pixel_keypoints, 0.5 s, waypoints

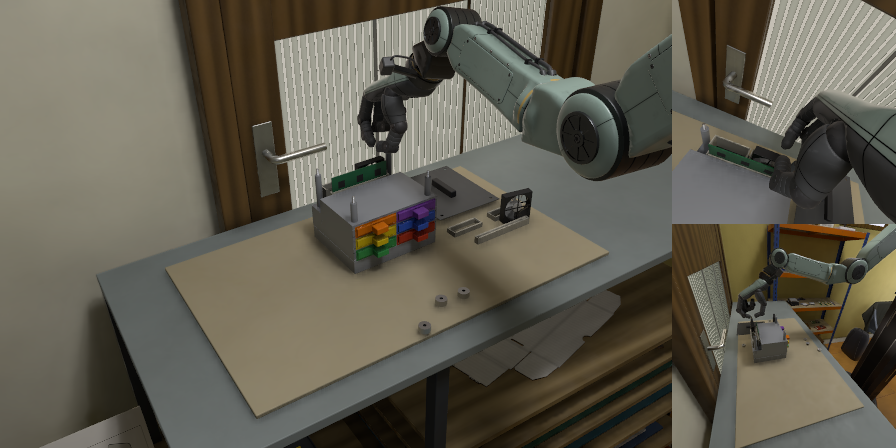R 72 -132 1145, -14 90 42, -42 -44 79, 5, tips 22 39 129, 25 71 131, 8 54 77, -13 51 68. Base. Camera 654, -6 -85 -53

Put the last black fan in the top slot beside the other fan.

R608294479604399485596389489t500497500i499507499m499498512r500497511 B500500500
